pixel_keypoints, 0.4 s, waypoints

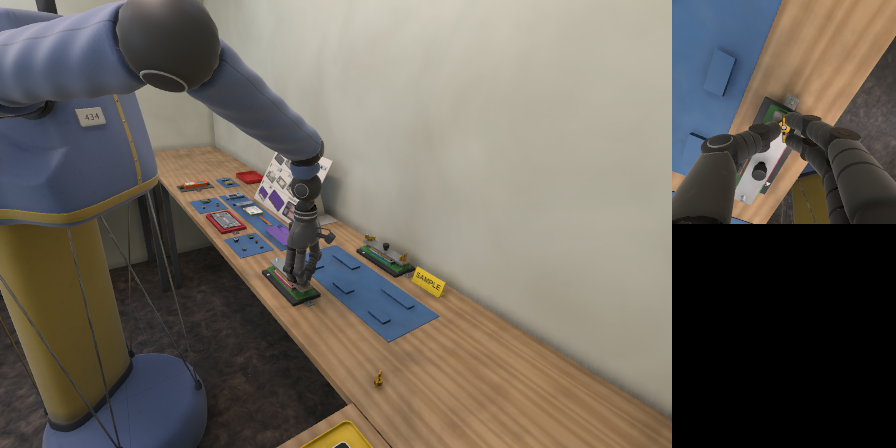R -87 147 1012, -5 91 41, -51 33 -79, 4, tips 0 -15 177, 15 10 178, -15 13 178. Base. Camera 1422, 5 -91 -41

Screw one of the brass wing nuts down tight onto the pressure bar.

R468520500469577496466580503t500507497i500495498m500496498 B500500500
